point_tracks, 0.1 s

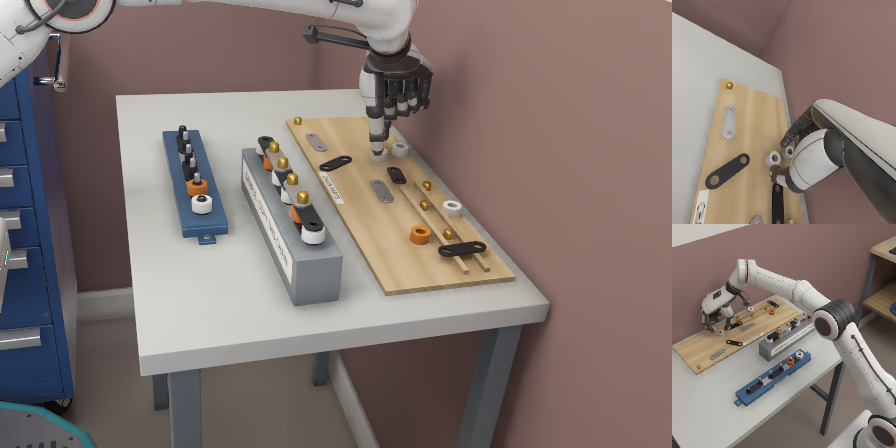R 79 -152 1236, 0 87 49, 24 -48 84, 21, tips 22 36 176, 22 97 178, 8 62 105, -14 57 93, -30 55 84. Base. Camera 1392, 8 -86 -51
0: (382.7, 68.4, 1.176)
1: (378.2, 140.2, 1.218)
2: (382.5, 131.2, 1.253)
3: (0.022, 0.036, 0.176)
4: (0.022, 0.097, 0.178)
5: (0.008, 0.062, 0.105)
6: (-0.014, 0.057, 0.093)
7: (-0.030, 0.055, 0.084)
base: (0.000, 0.000, 0.000)

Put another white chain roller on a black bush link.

0: (382.2, 72.6, 1.180)
1: (377.9, 143.8, 1.222)
2: (382.0, 135.2, 1.256)
3: (0.021, 0.035, 0.176)
4: (0.021, 0.098, 0.178)
5: (0.008, 0.062, 0.106)
6: (-0.014, 0.057, 0.094)
7: (-0.029, 0.055, 0.084)
